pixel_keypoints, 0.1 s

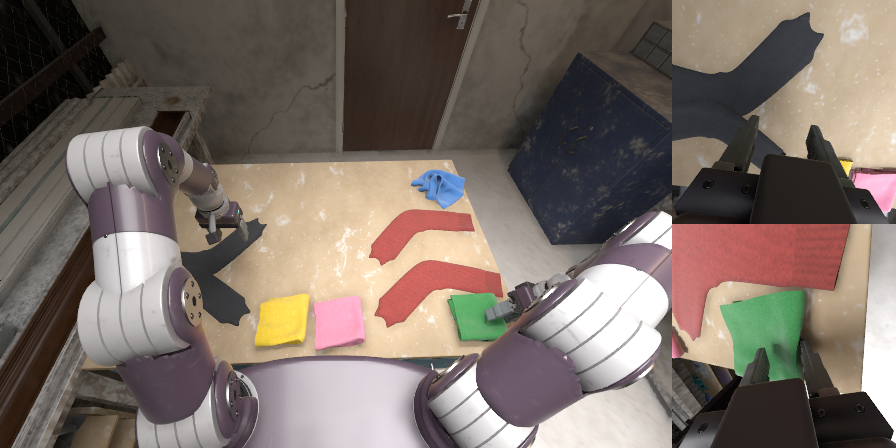R 424 241 753, -45 55 70, 89 28 36, 42. L -286 30 790, 0 54 84, 100 -1 0, 62. Base. Head 0 52. Camera 1600, 0 -62 -79

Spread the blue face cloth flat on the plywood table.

R708607488656631491673636490 L380477500410515500381515500 B500500500
